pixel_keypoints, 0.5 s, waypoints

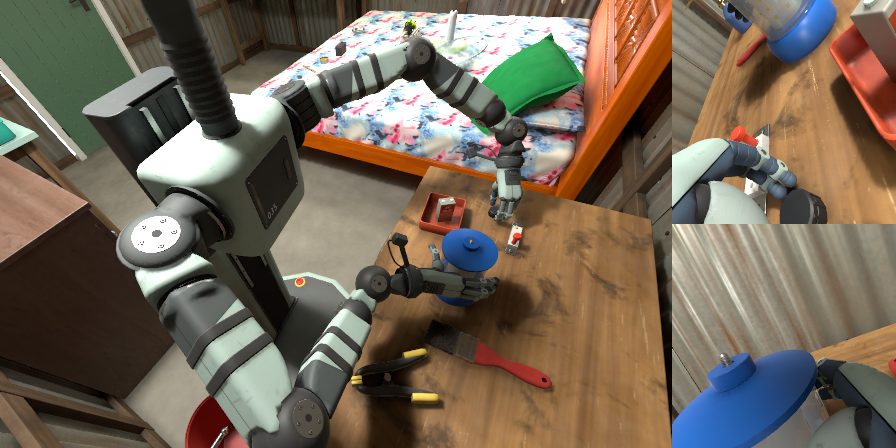R 263 78 618, 68 -41 61, 73 46 -50, 81, tips 13 -28 92, 18 107 93, 3 108 94, -11 108 90. L 432 -38 805, 9 66 75, 3 -75 66, 44, tips 12 -11 104, 20 -67 105, 6 -67 105, -8 -34 55. Base. Camera 1398, -10 -66 -75

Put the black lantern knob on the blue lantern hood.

R598602500603536500649574500t500511508i500482512m500484511r500484511 L673426500655468494661488506t500493500i500508500m500509500r500500500 B500500500
